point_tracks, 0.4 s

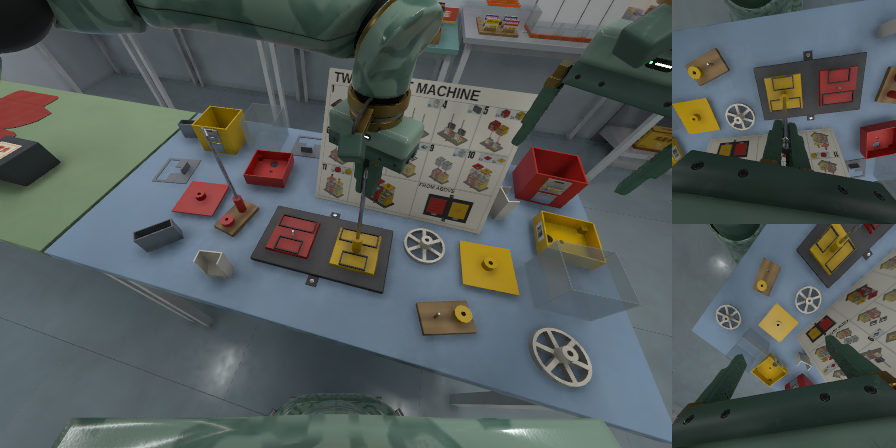R 289 -83 300, -1 59 80, -67 -60 44, 110. L 49 -61 393, 0 58 81, -81 -48 34, 7. Base. Head 0 54. Camera 496, 0 -59 -81
0: (683.8, 37.6, 0.203)
1: (634.8, 183.7, 0.271)
2: (518.1, 132.2, 0.328)
10: (374.8, 115.2, 0.295)
11: (358.0, 181.8, 0.398)
12: (372.5, 189.0, 0.388)
base: (0.000, 0.000, 0.000)
head: (0.001, 0.941)

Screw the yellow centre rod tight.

0: (683.8, 37.4, 0.203)
1: (634.6, 183.7, 0.271)
2: (517.9, 132.1, 0.328)
10: (375.5, 115.1, 0.295)
11: (359.8, 183.3, 0.395)
12: (371.1, 188.1, 0.389)
